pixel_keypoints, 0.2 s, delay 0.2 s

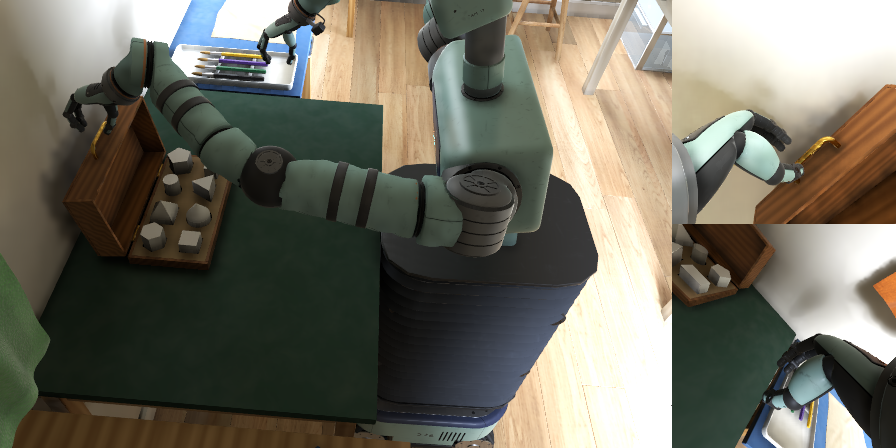R -135 -387 1329, -5 65 76, -100 -8 0, 36, tips 13 15 105, 18 63 105, 3 64 105. L -441 -179 1034, -26 62 74, 96 22 16, 30, tips 12 -18 104, 18 -61 105, 3 -60 105. Base. Camera 1728, 5 -65 -76

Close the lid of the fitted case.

R441182501453254501432251501t500500500i500500500m500500500 L252290518271372517247364519t500500500i500501500m500500500 B500500500
